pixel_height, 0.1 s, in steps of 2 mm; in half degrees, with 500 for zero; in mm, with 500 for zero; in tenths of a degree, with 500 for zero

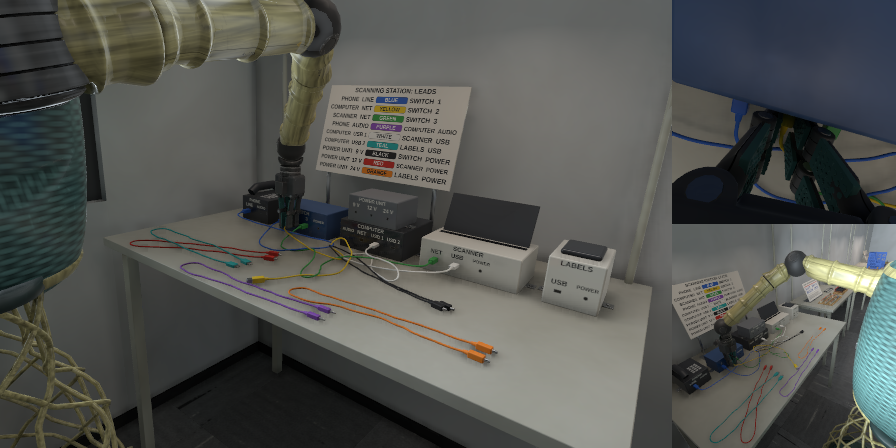R -132 361 1294, -1 100 0, 79 1 -61, 13. Base. Camera 1188, 1 27 96, 100 -4 0

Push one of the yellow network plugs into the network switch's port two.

R288220413501500499493 B500500500
